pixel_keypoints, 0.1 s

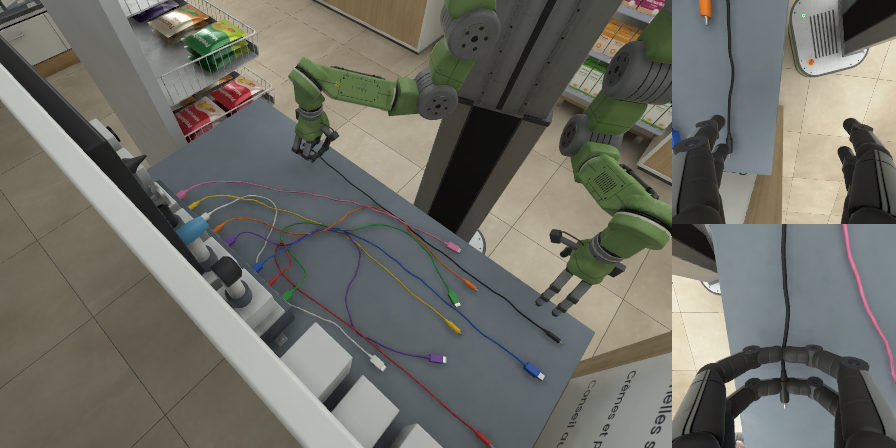R -64 -204 1043, -1 52 86, -66 64 -39, 0, tips 19 -7 130, 18 6 130, -18 9 129, -18 -10 129. L 505 128 806, -1 52 85, 62 -67 41, 126, tips 18 74 147, 18 -74 147, -18 -74 147, -18 74 147. Base. Camera 821, 1 -52 -85

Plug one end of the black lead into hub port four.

R467346464471391468468398467t499518485i500473477m500474480r500526480 L756549500i500500500 B500500500
